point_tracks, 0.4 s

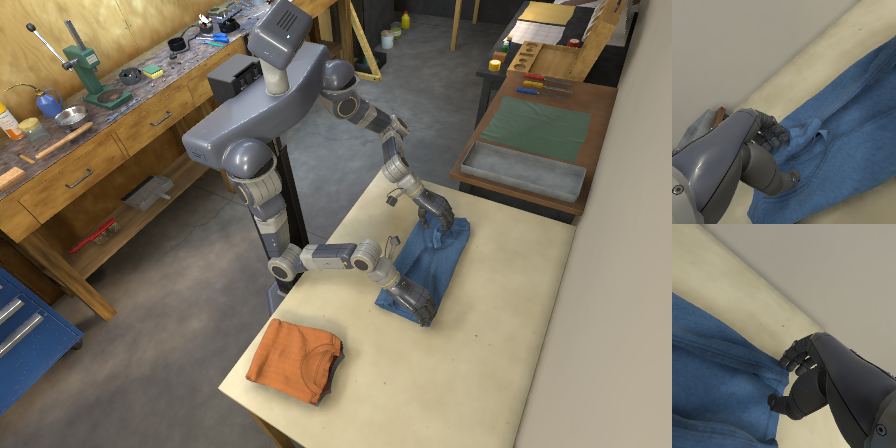R 231 242 1134, 25 70 67, 82 21 -53, 42, tips 15 18 124, 21 75 125, 4 76 126, -13 76 122, -27 77 109. L 321 12 1312, 25 71 66, -82 -21 53, 43, tips 15 -18 124, 21 -76 125, 4 -75 125, -13 -76 122, -27 -78 109. Base. Camera 1859, -10 -66 -75
0: (412.2, 283.5, 1.054)
1: (407.1, 305.8, 1.150)
2: (427.8, 313.0, 1.117)
3: (0.015, 0.018, 0.124)
4: (0.021, 0.075, 0.125)
5: (0.004, 0.076, 0.126)
6: (-0.013, 0.076, 0.122)
7: (-0.027, 0.077, 0.109)
10: (430.7, 199.0, 1.233)
11: (425.0, 224.5, 1.329)
12: (443.4, 228.7, 1.295)
13: (0.015, -0.018, 0.124)
14: (0.021, -0.076, 0.125)
15: (0.004, -0.075, 0.125)
16: (-0.013, -0.076, 0.122)
17: (-0.027, -0.078, 0.109)
base: (0.000, 0.000, 0.000)

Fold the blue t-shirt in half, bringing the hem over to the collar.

0: (414.7, 284.0, 1.049)
1: (405.0, 304.1, 1.149)
2: (425.8, 312.7, 1.121)
4: (0.021, 0.076, 0.125)
5: (0.004, 0.075, 0.125)
7: (-0.027, 0.078, 0.109)
10: (433.0, 199.2, 1.228)
11: (423.3, 223.2, 1.328)
12: (441.6, 228.7, 1.300)
15: (0.004, -0.076, 0.125)
16: (-0.013, -0.075, 0.122)
